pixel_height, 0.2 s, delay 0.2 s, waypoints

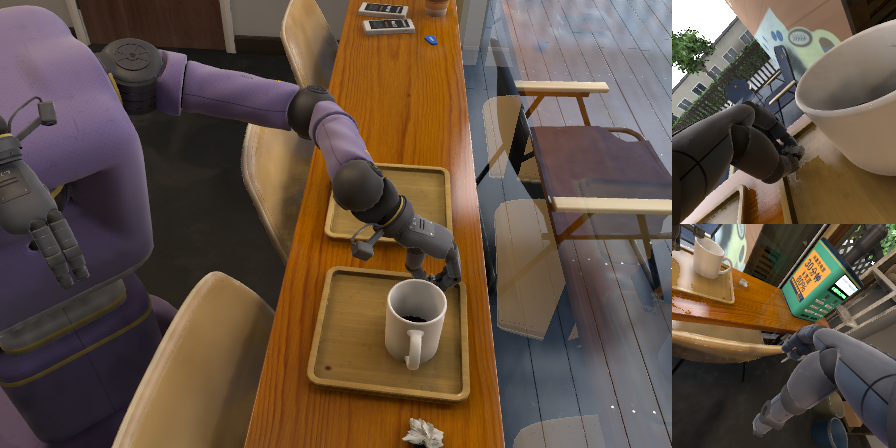R -341 500 500, -1 100 0, 63 0 -78, 83, tips 17 -11 104, 26 92 107, 7 92 107. L 149 661 592, 15 99 -4, -98 15 12, 5, tips 17 -26 106, 26 -47 107, 7 -47 107. Camera 703, 0 67 74, 100 0 0

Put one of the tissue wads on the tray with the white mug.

R055248204500500500500 L432291025500500500498t500498499i500501500m500500499
